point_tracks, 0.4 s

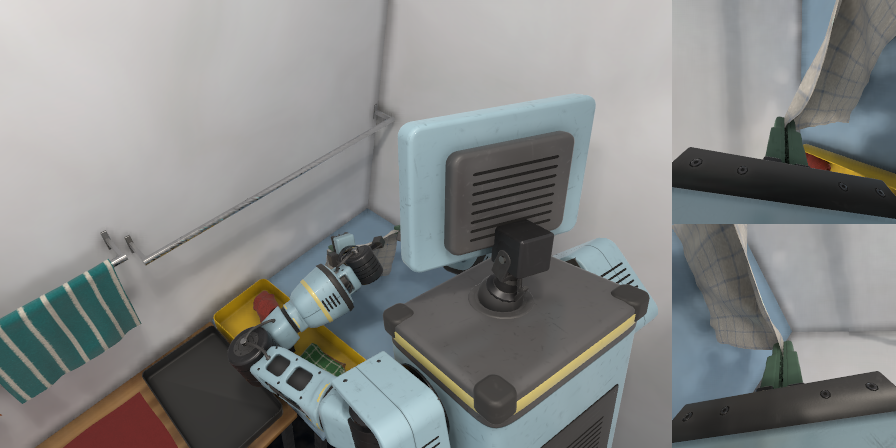R 186 17 1228, -43 -8 90, -23 -95 -19, 2. L -7 71 1165, -35 -12 93, 21 96 20, 2. Base. Camera 1099, 2 -72 -70
0: (423.9, 232.7, 1.121)
1: (399.2, 232.2, 1.230)
2: (397.7, 225.1, 1.226)
10: (348.8, 256.7, 1.053)
11: (333.4, 252.2, 1.167)
12: (331.7, 244.8, 1.162)
base: (0.000, 0.000, 0.000)

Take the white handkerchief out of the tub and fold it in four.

0: (420.7, 230.9, 1.134)
1: (396.8, 231.3, 1.244)
2: (395.1, 224.0, 1.240)
10: (346.3, 254.6, 1.066)
11: (331.6, 251.1, 1.180)
12: (329.8, 243.4, 1.176)
